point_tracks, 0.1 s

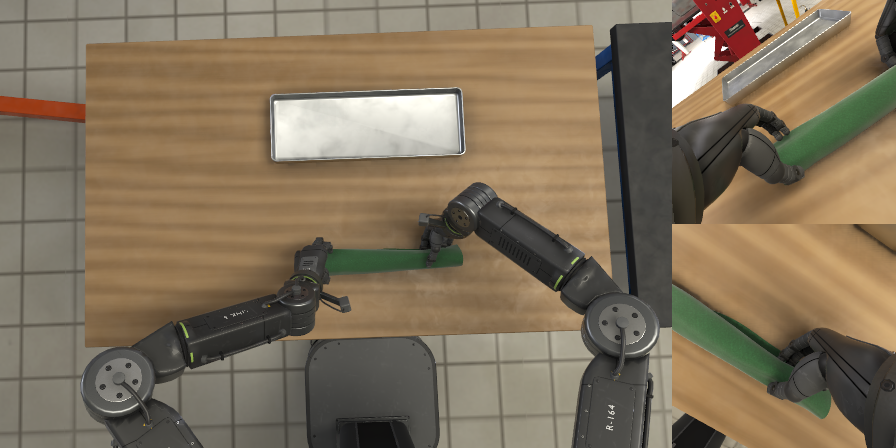R 194 69 1042, -20 85 49, -1 -50 87, 23, tips 13 20 105, 20 57 106, 5 55 106, -8 36 47, -18 35 43. L -20 85 1029, 22 20 96, 2 98 -20, 46, tips 13 -10 105, 20 -69 105, 5 -69 105, -8 -34 55, -18 -32 50. Base. Camera 1939, -1 -8 -100
0: (444.5, 206.3, 0.983)
1: (428.8, 261.3, 1.023)
2: (425.2, 249.8, 1.061)
3: (0.013, 0.020, 0.105)
4: (0.020, 0.057, 0.106)
5: (0.005, 0.055, 0.106)
6: (-0.008, 0.036, 0.047)
7: (-0.018, 0.035, 0.043)
10: (310.4, 256.1, 0.914)
11: (325.8, 279.4, 1.022)
12: (325.4, 248.0, 1.036)
13: (0.013, -0.010, 0.105)
14: (0.020, -0.069, 0.105)
15: (0.005, -0.069, 0.105)
16: (-0.008, -0.034, 0.055)
17: (-0.018, -0.032, 0.050)
base: (0.000, 0.000, 0.000)

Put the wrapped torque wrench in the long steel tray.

0: (444.4, 206.2, 0.983)
1: (428.0, 259.3, 1.029)
2: (425.7, 251.7, 1.054)
3: (0.014, 0.039, 0.100)
4: (0.019, 0.045, 0.103)
5: (0.005, 0.045, 0.102)
6: (-0.008, 0.035, 0.047)
10: (312.4, 284.7, 0.925)
11: (327.7, 282.5, 1.046)
12: (326.7, 252.2, 1.034)
16: (-0.008, -0.034, 0.056)
17: (-0.018, -0.033, 0.049)
